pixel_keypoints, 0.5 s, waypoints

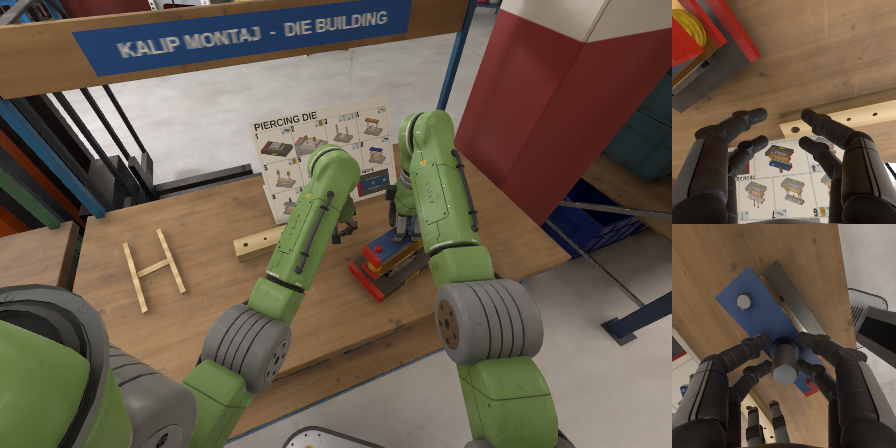R 156 12 706, 0 65 76, 2 76 -65, 27, tips 19 -21 146, 18 21 146, -18 21 147, -18 -21 147. L -11 6 753, -2 39 92, -100 6 -5, 37, tips 18 26 147, 18 -27 146, -18 -26 147, -18 26 146. Base. Camera 705, 0 -64 -76

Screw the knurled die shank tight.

R574451499559501487570510511t500506500i500491500m500492500r500509500 L495470500485503500504501500t500501500i500500500m500500500r500500500 B500500500
